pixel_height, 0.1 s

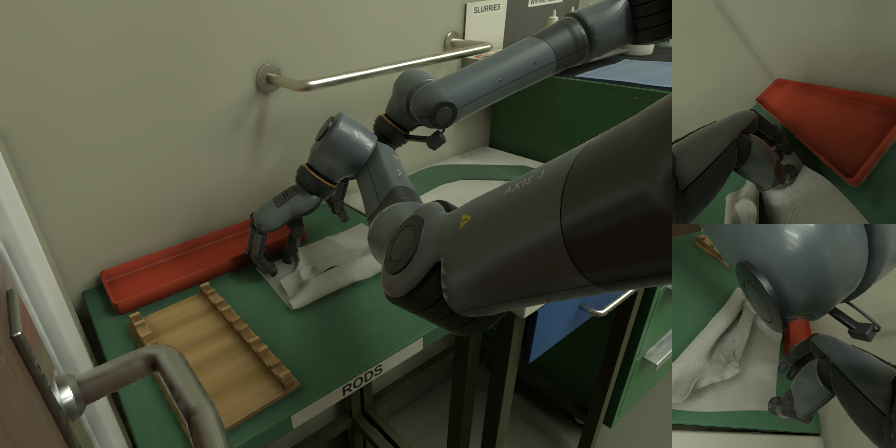R 15 376 739, -5 99 11, -97 -3 -25, 37, tips 17 20 124, 26 74 125, 6 74 125, -15 74 121. L -122 408 643, -7 100 2, 95 6 32, 14, tips 17 -32 123, 25 -63 125, 6 -63 125, -14 -62 121. Camera 425, -3 48 88, 100 7 0

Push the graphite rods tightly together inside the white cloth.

R357208048500500500501t500500500i500500500m500500500r500500500 L277252026500500500508t499508502i500498500m500498500r499497500
